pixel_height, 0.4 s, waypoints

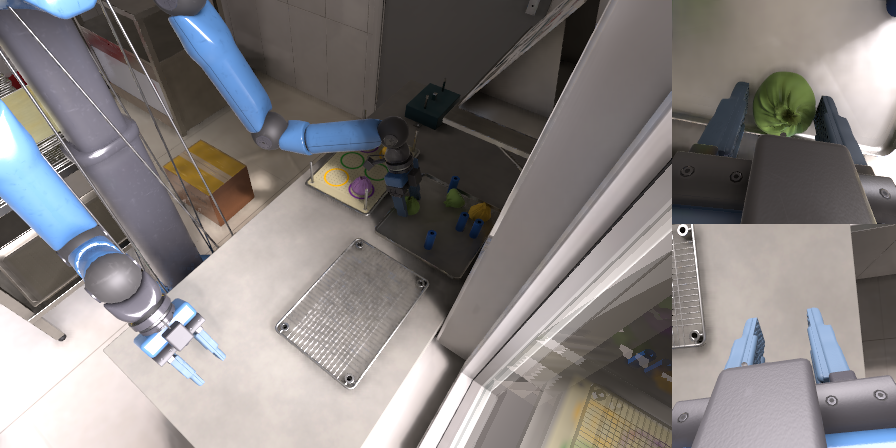R -233 702 226, 47 82 -32, -57 1 -82, 42. L 193 822 700, 28 94 -19, -57 0 -82, 62. Base. Camera 848, -1 79 61, 100 1 0

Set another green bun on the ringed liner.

R206364146 L408203023500500500494 B500500500
